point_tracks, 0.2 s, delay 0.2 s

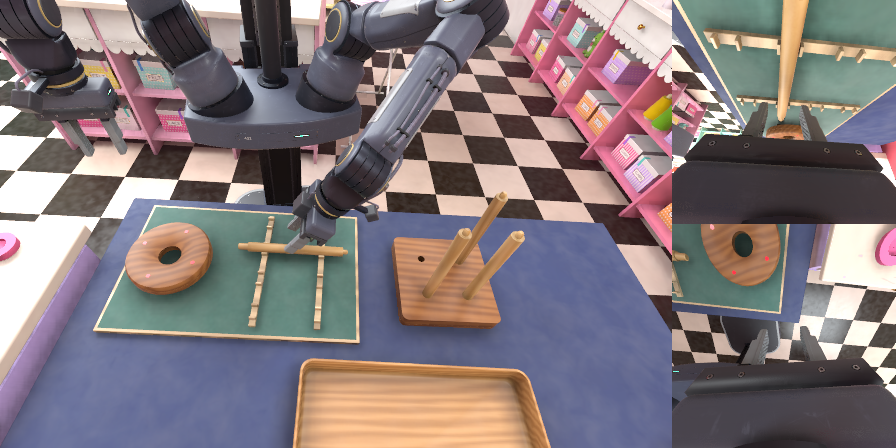R -424 -140 594, -6 62 78, -98 10 -15, 45. L -87 25 654, -58 49 65, -2 79 -62, 45. Camera 610, 6 -62 -79
0: (64.4, 83.7, 0.500)
1: (122.8, 145.2, 0.599)
2: (83.7, 147.4, 0.589)
10: (325.4, 203.8, 0.576)
11: (290.2, 249.1, 0.634)
12: (293.6, 222.7, 0.674)

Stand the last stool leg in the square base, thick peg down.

0: (64.2, 83.8, 0.500)
1: (122.7, 145.2, 0.599)
2: (83.7, 147.5, 0.589)
10: (325.6, 208.0, 0.586)
11: (290.6, 252.1, 0.643)
12: (293.9, 225.9, 0.683)
